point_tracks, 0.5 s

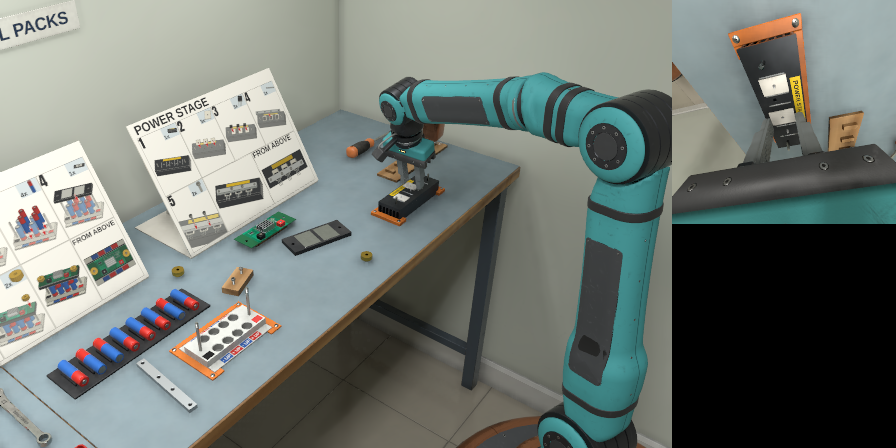R 179 -102 1591, 16 71 69, -79 -33 52, 32. Camera 850, -1 -84 -55
0: (406.9, 139.1, 1.508)
1: (420.6, 182.9, 1.578)
2: (402.0, 176.4, 1.605)

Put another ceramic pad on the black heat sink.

0: (407.1, 143.3, 1.515)
1: (419.7, 186.8, 1.585)
2: (402.7, 180.8, 1.610)
